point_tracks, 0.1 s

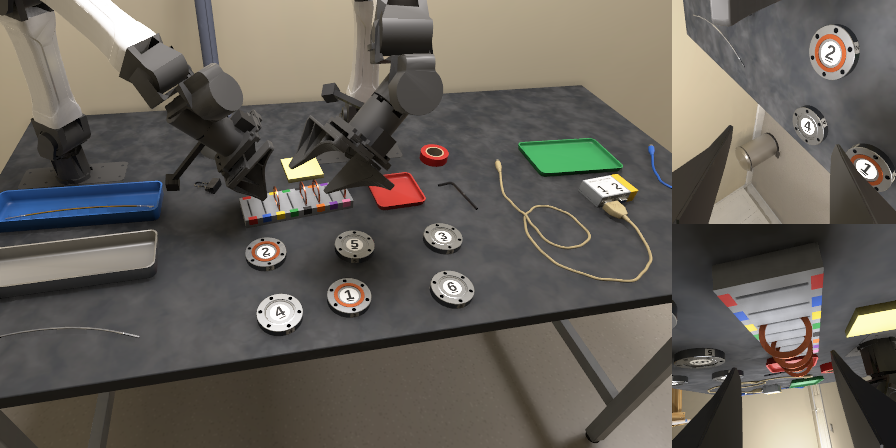R -143 -72 818, 65 39 66, -32 -64 70, 66. L -35 -75 685, -63 76 15, 67 44 60, 72. Camera 1393, 4 -74 -67
0: (199.7, 150.4, 0.739)
1: (260.5, 197.7, 0.788)
2: (251.2, 169.9, 0.848)
10: (362.6, 110.3, 0.667)
11: (332.4, 188.4, 0.713)
12: (289.6, 157.7, 0.657)

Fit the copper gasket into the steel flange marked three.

0: (202.2, 152.0, 0.742)
1: (262.9, 199.0, 0.790)
2: (253.5, 171.2, 0.850)
10: (362.6, 110.4, 0.667)
11: (332.4, 188.5, 0.713)
12: (289.7, 157.8, 0.657)
